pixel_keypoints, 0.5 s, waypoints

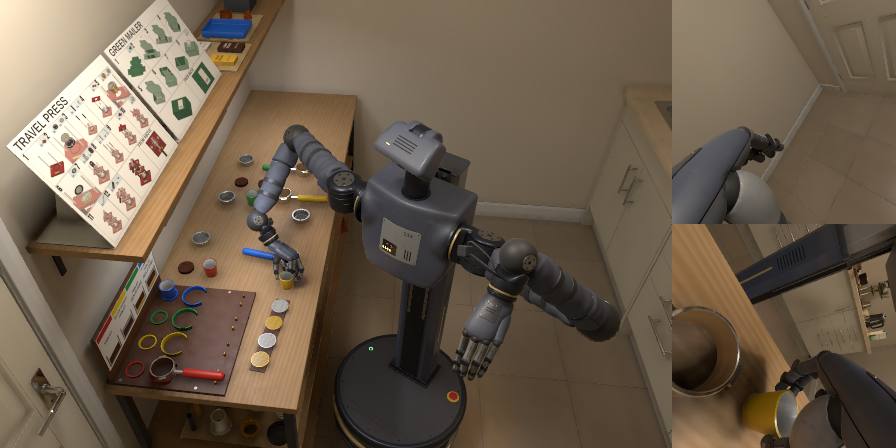R -168 182 1906, -5 97 24, 99 7 -9, 46, tips 15 14 124, 24 75 126, 6 75 126, -10 41 66, -22 39 60. L 282 260 1146, 1 75 66, 59 -54 60, 96, tips 15 12 123, 21 -106 124, 4 -106 125, -13 -107 122, -28 -104 102. Base. Camera 1440, -1 -75 -66

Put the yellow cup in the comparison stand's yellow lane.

R450520489442570489455572490t501515498i499492499m500493498r500500495l502500495 L642630500 B500500501
